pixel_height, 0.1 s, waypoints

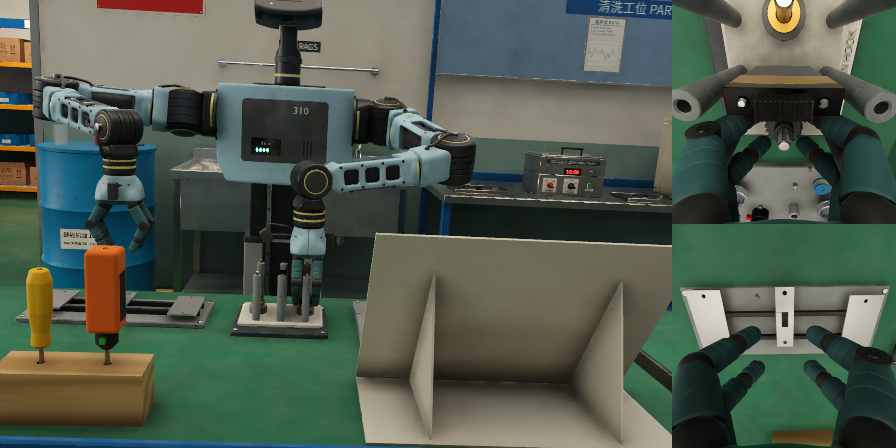R -397 289 1160, 0 100 0, 100 0 3, 39, tips 18 -28 131, 19 27 131, -19 27 131, -19 -27 131. L -39 365 1135, 0 100 0, -4 0 100, 25, tips 19 20 131, 19 -21 131, -19 -20 131, -19 20 131. Base. Camera 415, 1 19 98, 100 -5 0

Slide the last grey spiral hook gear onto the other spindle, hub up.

R120242126500499500501t500500500i500501500m500501500r500500500 L306272092500500500499t500500500i500500500m500500500r500500500 B500500500
